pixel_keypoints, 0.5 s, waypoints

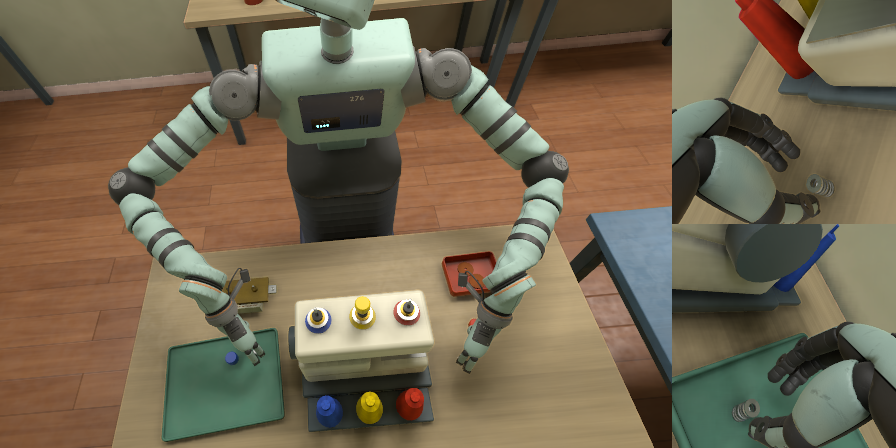R -185 273 849, 5 55 83, 56 68 -48, 29, tips 12 19 105, 21 60 105, 5 61 106. L 281 277 823, 6 55 83, 44 -76 47, 30, tips 12 -18 105, 20 -60 106, 5 -60 105. Base. Camera 903, -6 -55 -83

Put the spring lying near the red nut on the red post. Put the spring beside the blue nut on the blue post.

R406663535416675529425698533t500500500i500501500m500500500 L639672535t500500500i500499499m500500500 B500500500
